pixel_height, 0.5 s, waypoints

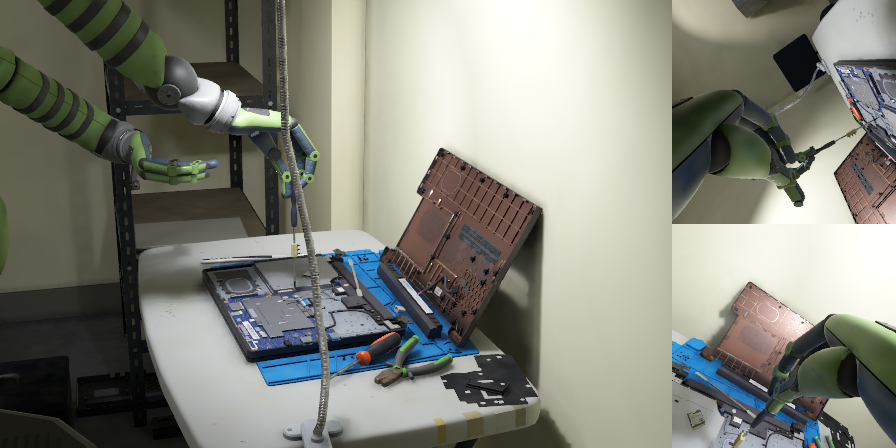R -70 393 1377, 34 94 9, 90 -35 28, 1, tips 18 33 147, 24 48 142, 6 50 141. L -223 397 1513, 98 0 -18, 18 -1 98, 26, tips 15 -20 147, 23 -62 144, 7 -62 144. Camera 597, 0 31 95, 100 0 0

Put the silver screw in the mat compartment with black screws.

R302164232500497500499t500514499i497490495m500493497 L204166201500500500501t500501500i500500500m500500500
